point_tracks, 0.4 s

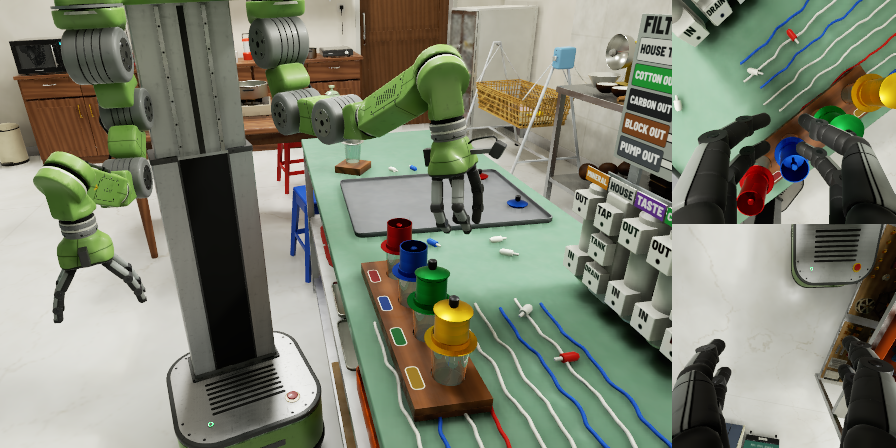R -456 150 950, 4 91 42, 92 -20 34, 126, tips 18 -74 147, 18 74 147, -18 74 147, -18 -74 147. L 221 -6 867, 21 93 30, -55 37 -75, 30, tips 19 23 147, 18 -23 147, -18 -24 147, -18 23 147. Base. Camera 579, -4 -91 -42
0: (84.0, 245.5, 0.900)
1: (58.1, 310.2, 0.925)
2: (139.6, 291.0, 0.975)
3: (0.018, -0.074, 0.147)
4: (0.018, 0.074, 0.147)
5: (-0.018, 0.074, 0.147)
6: (-0.018, -0.074, 0.147)
10: (450.8, 153.6, 0.830)
11: (455.0, 224.9, 0.848)
12: (465.2, 214.6, 0.885)
13: (0.019, 0.023, 0.147)
14: (0.018, -0.023, 0.147)
15: (-0.018, -0.024, 0.147)
16: (-0.018, 0.023, 0.147)
base: (0.000, 0.000, 0.000)

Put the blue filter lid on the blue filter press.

0: (84.0, 245.6, 0.899)
1: (58.0, 310.3, 0.925)
2: (139.6, 291.1, 0.975)
10: (466.5, 151.1, 0.918)
11: (473.9, 215.1, 0.937)
12: (477.7, 205.2, 0.979)
14: (0.018, -0.024, 0.147)
15: (-0.018, -0.023, 0.146)
